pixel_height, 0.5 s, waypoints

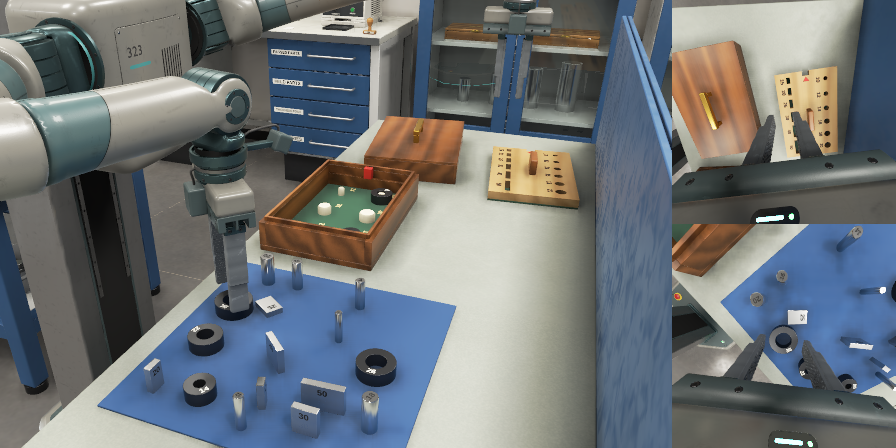R -143 446 687, 0 100 0, 41 0 -91, 66. L 362 319 1244, 0 100 0, 97 0 -26, 32. Base. Camera 484, 0 45 89, 100 0 0

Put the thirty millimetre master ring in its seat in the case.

R232286038500500500500 L507090166500501500500 B500500500
